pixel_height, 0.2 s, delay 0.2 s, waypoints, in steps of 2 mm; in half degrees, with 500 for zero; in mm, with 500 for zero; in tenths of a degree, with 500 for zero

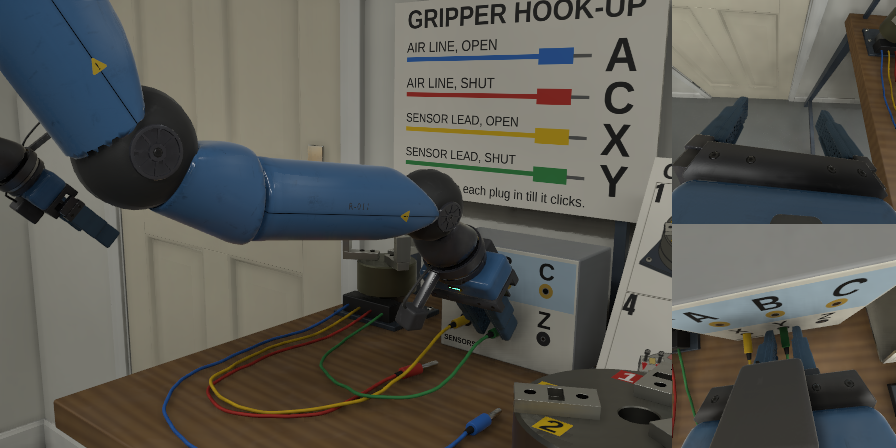R 195 301 866, 45 75 48, 73 0 -68, 24. L -367 222 1084, 52 68 52, 65 8 -76, 94. Base. Camera 1209, 0 20 98, 100 1 0

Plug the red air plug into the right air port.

R485312462499501500500 L091226494
